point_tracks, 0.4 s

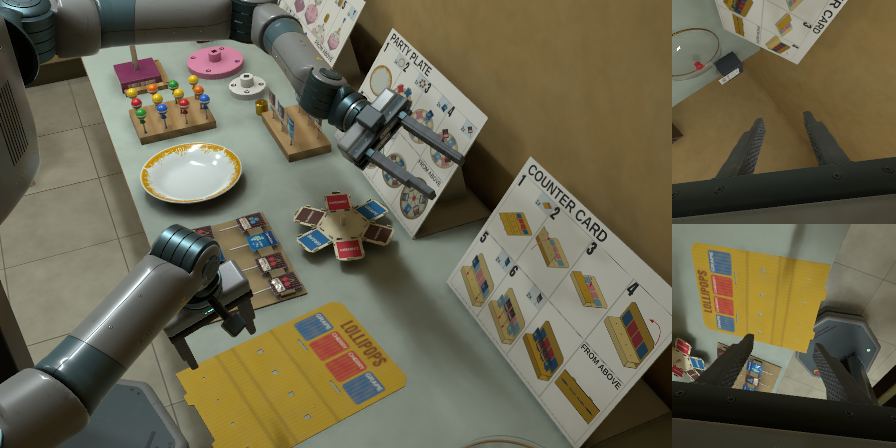R -177 181 1185, 4 53 85, -83 49 -27, 90. L 165 -77 1205, 72 55 -42, 65 -75 11, 59. Base. Camera 1091, -1 -76 -65
0: (204.7, 306.5, 1.083)
1: (250.2, 322.4, 1.199)
2: (187.4, 360.5, 1.170)
10: (383.5, 134.3, 1.255)
11: (457.1, 154.5, 1.209)
12: (424.9, 192.5, 1.200)
base: (0.000, 0.000, 0.000)

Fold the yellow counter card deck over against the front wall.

0: (206.2, 323.8, 1.106)
1: (242.9, 338.9, 1.226)
2: (179.6, 372.9, 1.190)
10: (374.0, 160.4, 1.243)
11: (440.6, 203.4, 1.230)
12: (402.2, 232.6, 1.214)
